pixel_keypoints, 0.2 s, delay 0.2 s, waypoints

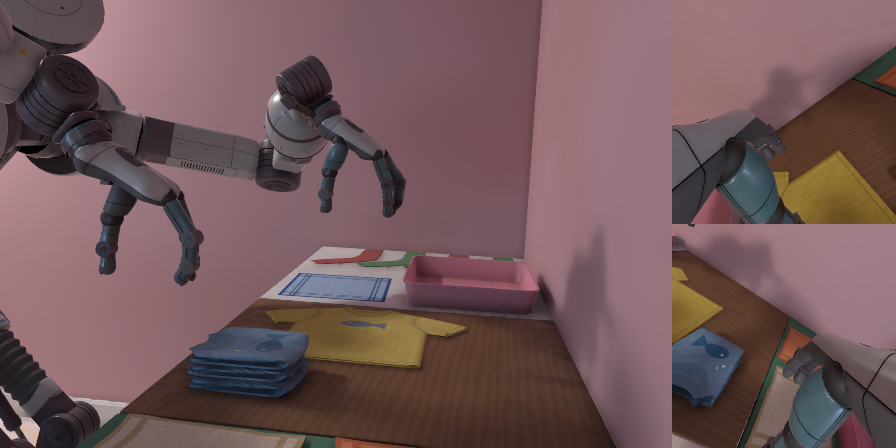R -257 55 901, -3 99 14, 97 7 -24, 97, tips 22 -1 154, 30 116 155, 6 118 154. L 40 -35 1236, -3 99 14, -97 -6 23, 98, tips 21 2 153, 30 -116 155, 6 -118 154. Base. Camera 401, 3 -99 -14

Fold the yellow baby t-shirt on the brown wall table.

R363441577332558574396568577t500505500i500492500m500492500 L514398548484489547540494547t500492500i500488499m500509500 B500500500
